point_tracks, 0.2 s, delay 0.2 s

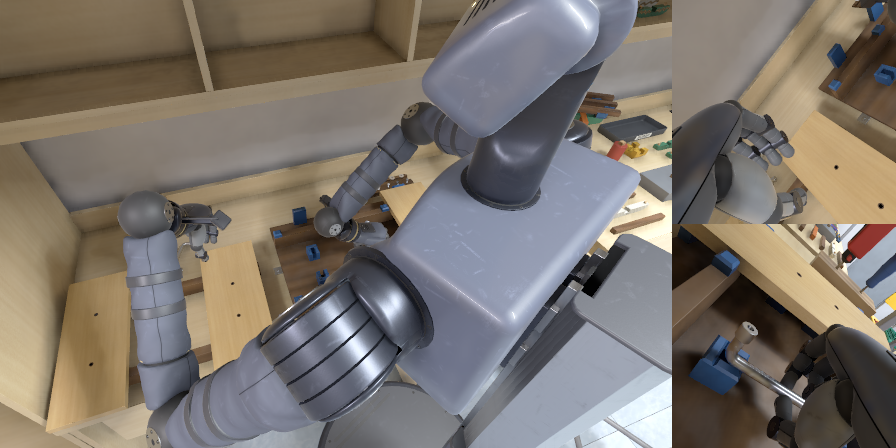R 109 71 1084, 17 64 75, 93 -36 9, 0, tips 17 35 105, 19 55 108, 7 45 63, -10 42 56, -22 42 51. L -261 46 774, -1 69 72, -4 72 -69, 31, tips 15 -24 125, 21 -70 125, 4 -70 125, -12 -70 122, -27 -72 109. Base. Camera 1624, 1 -69 -72
0: (368.9, 221.1, 0.994)
1: (370.2, 249.4, 1.083)
2: (376.7, 246.8, 1.085)
3: (0.017, 0.035, 0.105)
4: (0.019, 0.055, 0.108)
5: (0.007, 0.045, 0.063)
6: (-0.010, 0.042, 0.056)
7: (-0.022, 0.042, 0.051)
10: (190.4, 202.7, 0.687)
11: (202.9, 255.6, 0.756)
12: (209.6, 236.4, 0.791)
13: (0.015, -0.024, 0.125)
14: (0.021, -0.070, 0.125)
15: (0.004, -0.070, 0.125)
16: (-0.012, -0.070, 0.122)
17: (-0.027, -0.072, 0.109)
base: (0.000, 0.000, 0.000)

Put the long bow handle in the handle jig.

0: (367.0, 221.9, 0.994)
1: (370.6, 249.5, 1.084)
2: (377.0, 246.7, 1.084)
3: (0.018, 0.039, 0.103)
4: (0.020, 0.047, 0.104)
6: (-0.011, 0.042, 0.056)
7: (-0.021, 0.042, 0.051)
10: (190.5, 202.6, 0.687)
11: (203.0, 255.5, 0.757)
12: (209.7, 236.4, 0.791)
17: (-0.027, -0.071, 0.109)
